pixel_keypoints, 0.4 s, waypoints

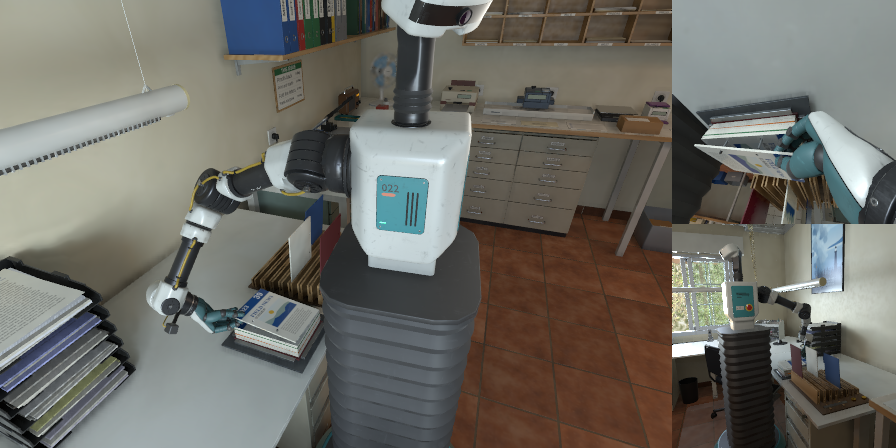R -279 272 1080, 96 -5 29, -12 82 55, 0, tips 13 38 125, 22 50 124, 5 52 125, -12 54 123, -27 54 108. Base. Camera 864, -4 -86 -51

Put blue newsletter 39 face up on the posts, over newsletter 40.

R360641492405636502404643501t501535482i497486492m500493496r501492496l500500500 B500500500
